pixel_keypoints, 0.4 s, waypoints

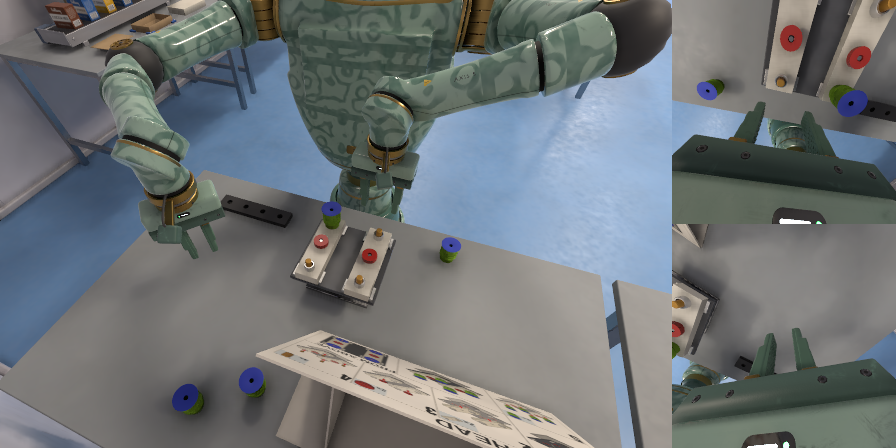R -235 41 602, 3 66 75, -89 35 -28, 24. L 88 -43 682, 1 65 76, -93 -27 25, 52. Base. Camera 655, -3 -65 -76

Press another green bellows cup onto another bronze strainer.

R342461500379526500355540500 L621440560590495552623509552
